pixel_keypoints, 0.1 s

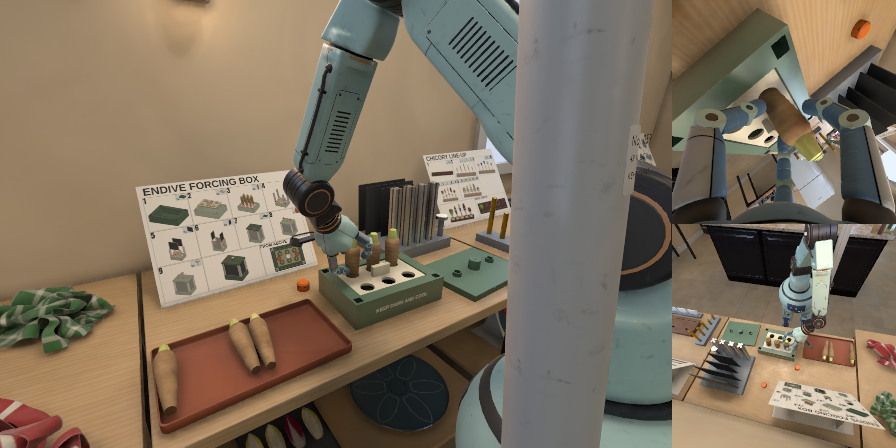R 34 80 783, 33 56 76, 40 -81 42, 48, tips 0 -32 147, 28 16 147, -28 16 147. Base. Camera 449, 0 -94 -34

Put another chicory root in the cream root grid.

R496508498507569497519529501t500500500i501500500m499500500
